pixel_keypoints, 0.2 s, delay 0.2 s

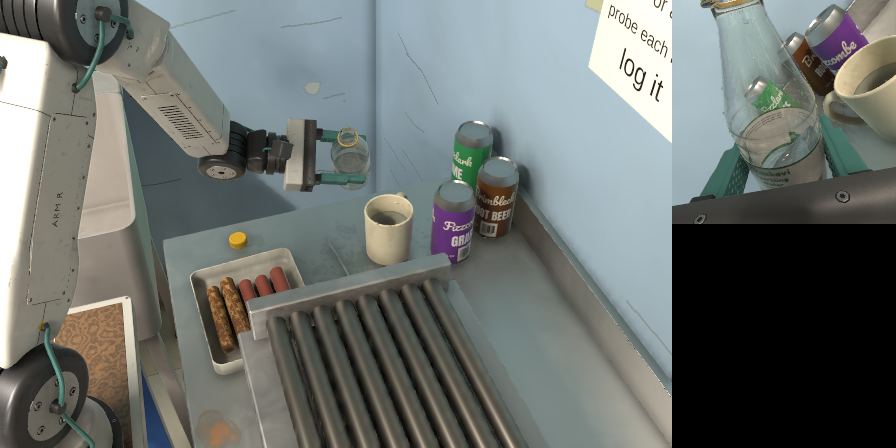R 37 -108 1170, 99 5 13, -2 97 -22, 58. Camera 846, -4 -73 -68

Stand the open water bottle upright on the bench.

R449389504523385494514441483
